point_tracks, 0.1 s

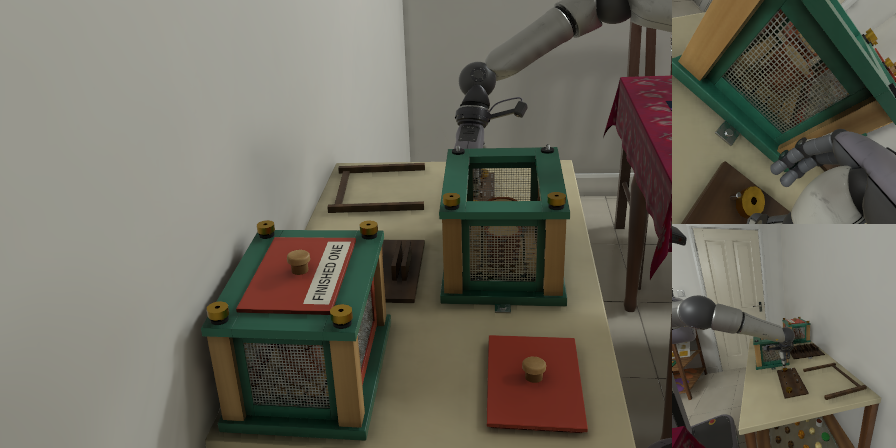R 260 -71 1469, 9 89 44, -36 44 -82, 35, tips 12 15 104, 20 63 105, 5 63 105, -8 34 56. Base. Camera 661, -9 -89 -44
0: (472.3, 124.9, 1.416)
1: (476.1, 179.6, 1.492)
2: (469.9, 191.4, 1.446)
3: (0.012, 0.015, 0.104)
4: (0.020, 0.063, 0.105)
5: (0.005, 0.063, 0.105)
6: (-0.008, 0.034, 0.056)
base: (0.000, 0.000, 0.000)

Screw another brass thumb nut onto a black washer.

0: (472.7, 126.8, 1.418)
1: (476.2, 181.3, 1.494)
2: (469.9, 193.1, 1.448)
3: (0.013, 0.016, 0.104)
6: (-0.008, 0.034, 0.055)
